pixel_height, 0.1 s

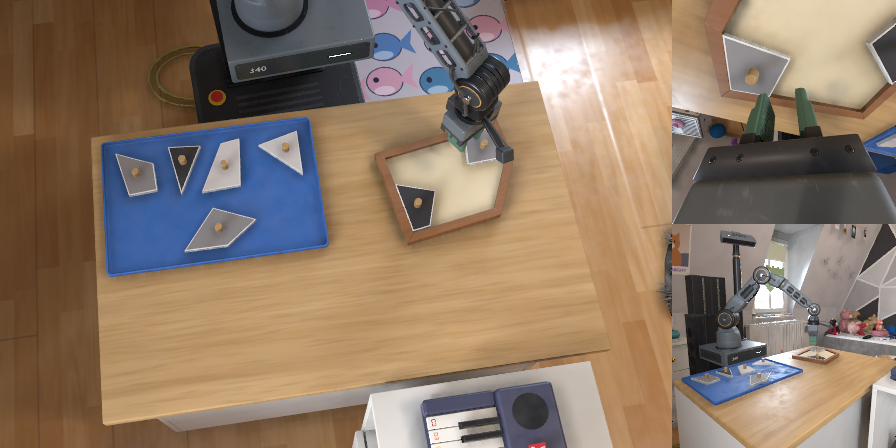R 248 1350 710, 0 100 0, -75 0 -66, 29. Camera 1420, 0 93 37, 100 -1 0

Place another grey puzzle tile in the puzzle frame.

R436136073501496501500
